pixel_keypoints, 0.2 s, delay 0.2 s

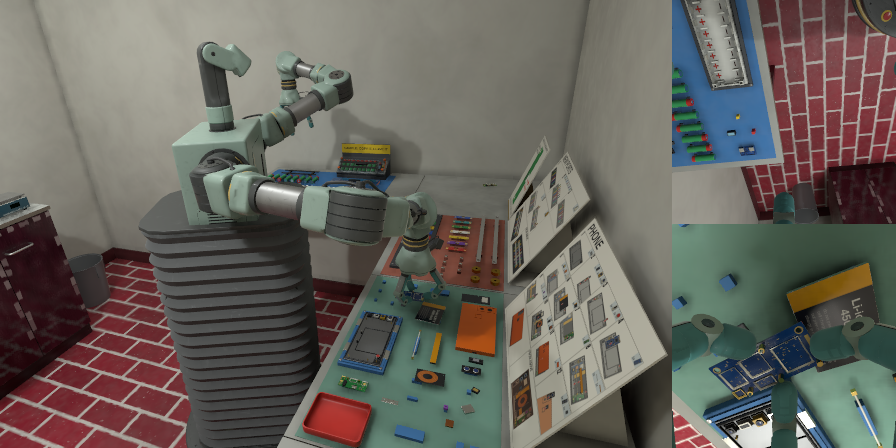R 199 182 1029, 9 88 46, 20 44 -88, 38, tips 0 -28 132, 23 13 132, -23 14 132. L -171 -384 1646, 6 91 41, 4 41 -91, 142, tips 0 82 147, 71 -41 147, -71 -41 147. Base. Camera 1450, -6 -91 -42

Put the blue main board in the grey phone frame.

R546575435545625441551646446t500501500i499500500m502498499 L453309500456362500458350500 B500500500
